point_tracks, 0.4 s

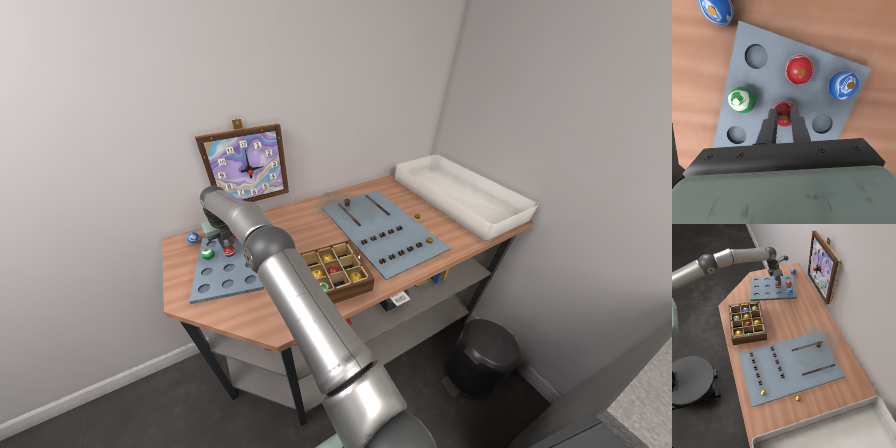R -395 69 942, -15 64 75, 79 -38 48, 19. Camera 704, 0 -78 -62
0: (219.6, 220.4, 0.852)
1: (220.2, 244.2, 0.933)
2: (230.9, 239.8, 0.952)

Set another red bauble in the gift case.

0: (219.6, 220.4, 0.852)
1: (221.7, 243.5, 0.936)
2: (229.3, 240.4, 0.949)
